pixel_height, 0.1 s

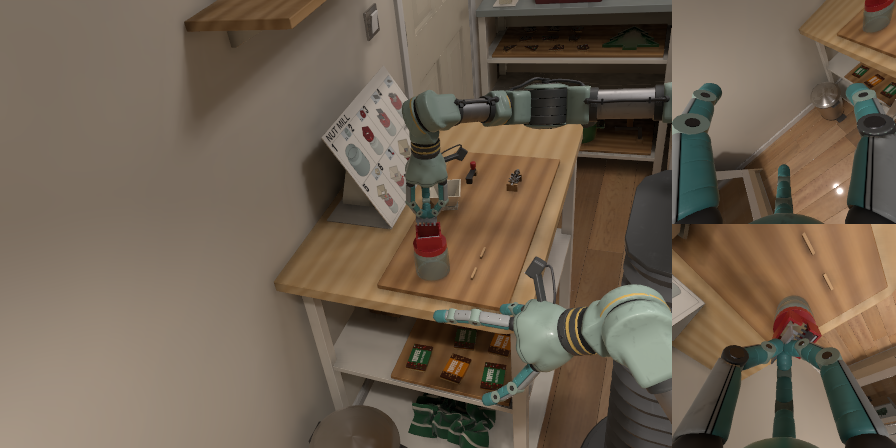R 52 813 1125, -8 100 1, -6 0 -100, 0, tips 0 -9 146, 5 4 145, -5 4 146. L 85 705 636, -69 52 50, 63 9 77, 142, tips 0 82 147, 71 -41 147, -71 -41 147. Base. Camera 986, -11 58 81, 98 18 0

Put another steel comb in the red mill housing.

R426213166501499499504t500514492i483489489m517490487 L480340282 B500500500
